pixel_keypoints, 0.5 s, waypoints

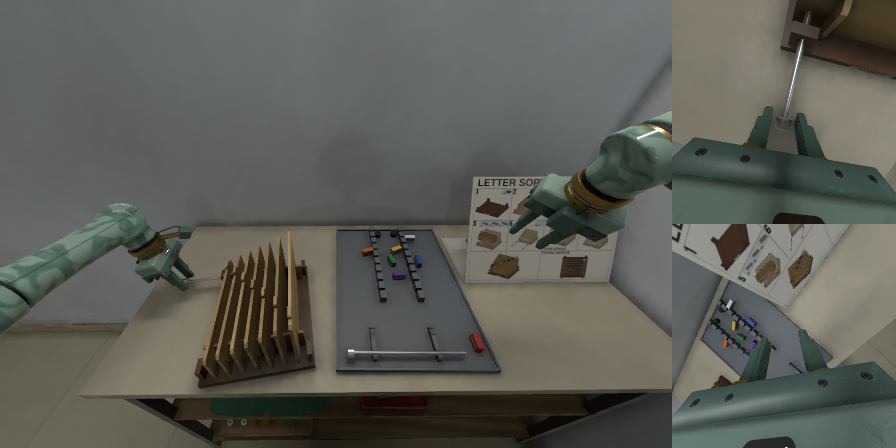R 380 21 458, 0 51 86, 77 55 -33, 40. L -408 152 633, 23 73 64, 16 62 -77, 32. Base. Head 0 39. Camera 1341, 0 -78 -63

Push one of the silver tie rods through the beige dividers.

R747459500 L303540491333596492340573492 B500500500
